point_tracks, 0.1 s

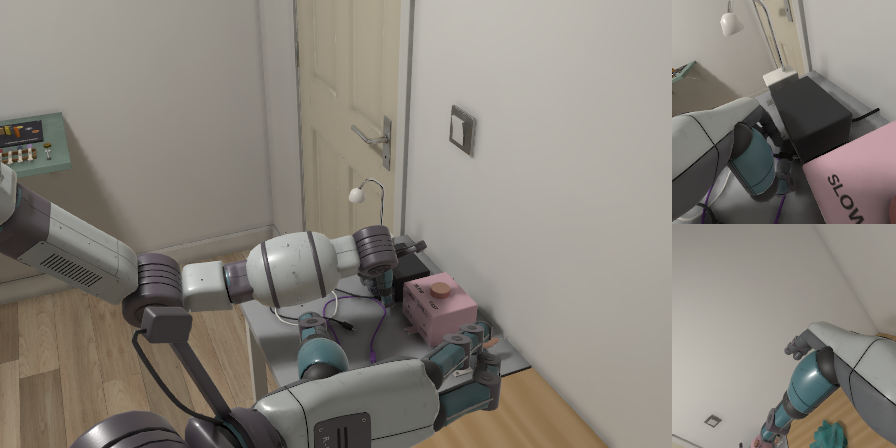R 48 94 585, 21 -26 94, 98 8 -20, 119, tips 21 -14 152, 30 130 154, 6 130 155. L 106 170 1619, 22 80 55, 34 46 -82, 12, tips 24 -35 133, 26 -81 135, 9 -54 93. Base. Camera 994, -1 -86 -51
0: (367.9, 408.1, 0.472)
1: (311.6, 326.2, 0.599)
2: (475.7, 344.5, 0.571)
3: (0.021, -0.014, 0.152)
4: (0.030, 0.130, 0.154)
5: (0.006, 0.130, 0.155)
10: (370.6, 255.7, 1.553)
11: (383.3, 299.7, 1.606)
12: (377.8, 292.1, 1.633)
13: (0.024, -0.035, 0.133)
14: (0.026, -0.081, 0.135)
15: (0.009, -0.054, 0.093)
base: (0.000, 0.000, 0.000)

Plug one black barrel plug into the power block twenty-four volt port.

0: (367.6, 407.9, 0.472)
1: (311.3, 326.0, 0.598)
2: (475.4, 344.2, 0.571)
10: (371.5, 259.3, 1.559)
11: (384.2, 303.0, 1.612)
12: (378.7, 295.5, 1.637)
